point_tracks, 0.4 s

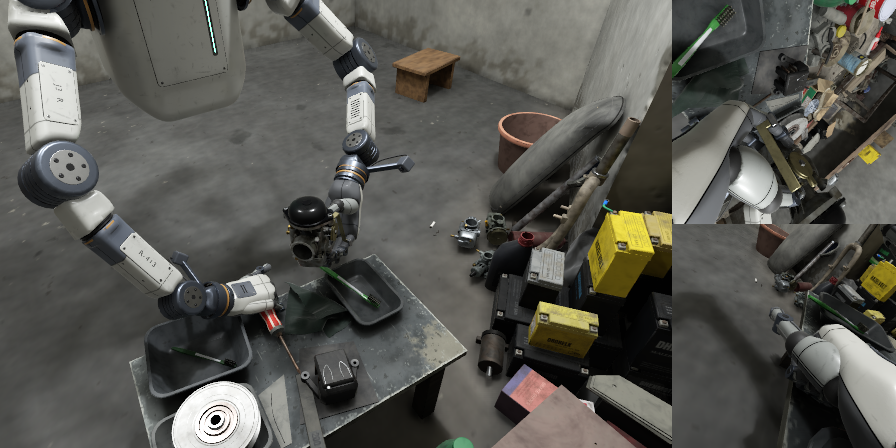R -153 171 910, 11 54 83, 85 -49 21, 0, tips 67 94 80, 22 41 70, 5 40 71, -11 36 68, -29 44 73. L -17 26 736, -46 39 -80, -10 -91 -39, 49, tips 12 -13 125, 23 -69 125, 5 -86 126, -17 -84 121, -26 -73 109. Camera 916, -2 -77 -64
0: (246.2, 279.7, 0.810)
1: (257.9, 306.9, 0.908)
2: (266.3, 301.9, 0.912)
3: (0.067, 0.094, 0.080)
4: (0.022, 0.041, 0.070)
5: (0.005, 0.040, 0.071)
6: (-0.011, 0.036, 0.068)
7: (-0.029, 0.044, 0.073)
10: (355.1, 211.9, 0.832)
11: (323.0, 219.5, 0.723)
12: (327.4, 256.2, 0.750)
13: (0.012, -0.013, 0.125)
14: (0.023, -0.069, 0.125)
15: (0.005, -0.086, 0.126)
16: (-0.017, -0.084, 0.121)
17: (-0.026, -0.073, 0.109)

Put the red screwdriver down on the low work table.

0: (246.2, 280.1, 0.809)
1: (257.9, 306.9, 0.908)
2: (266.3, 301.9, 0.912)
3: (0.064, 0.096, 0.080)
4: (0.023, 0.050, 0.075)
5: (0.005, 0.051, 0.078)
6: (-0.012, 0.049, 0.076)
7: (-0.029, 0.046, 0.065)
10: (362.1, 201.0, 0.811)
11: (320.5, 206.9, 0.715)
12: (322.2, 236.8, 0.736)
13: (0.015, -0.040, 0.120)
14: (0.020, -0.055, 0.121)
15: (0.004, -0.069, 0.121)
16: (-0.011, -0.076, 0.120)
17: (-0.032, -0.072, 0.109)
